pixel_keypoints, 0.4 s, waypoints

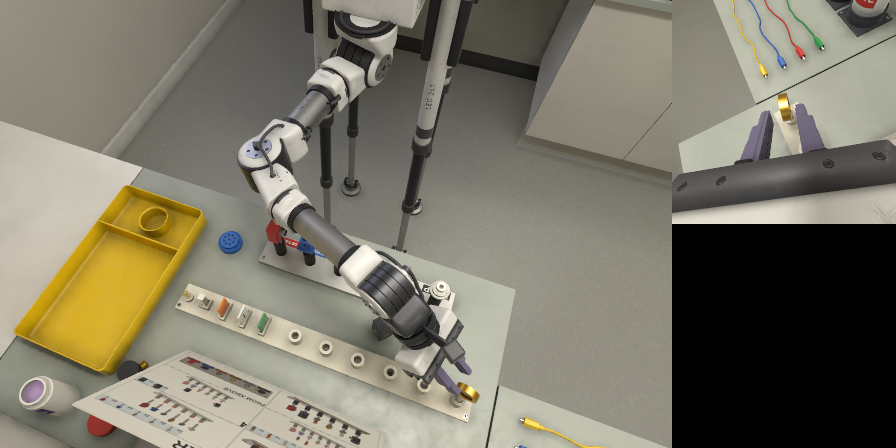R 202 255 735, 57 71 41, -59 70 -40, 28. Base. Camera 903, -1 -50 -86

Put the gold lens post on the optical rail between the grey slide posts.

R598689536639734531626770532 B500500500
